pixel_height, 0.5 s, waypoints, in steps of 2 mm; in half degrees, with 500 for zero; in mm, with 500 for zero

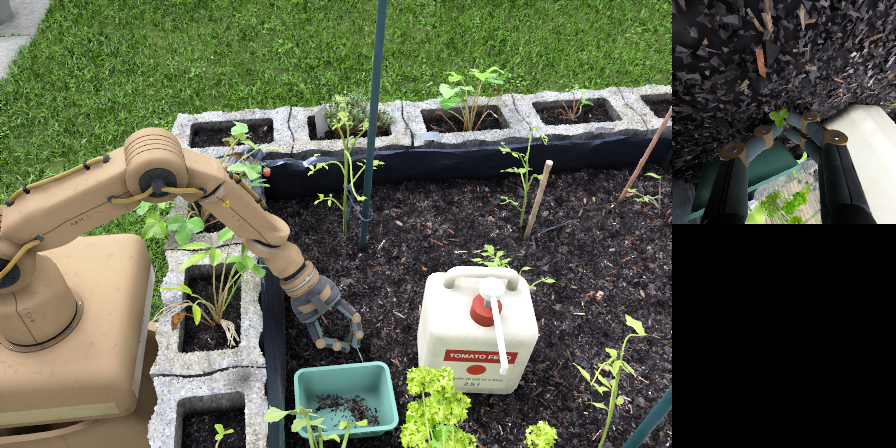R 17 819 537, 55 76 -34, 79 -34 51, 3, tips 0 -9 122, 10 9 123, -10 8 123. Camera 1225, 0 71 70, 100 0 0

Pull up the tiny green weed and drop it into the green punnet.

R344340203500500500501t500499500i500500500m500500500
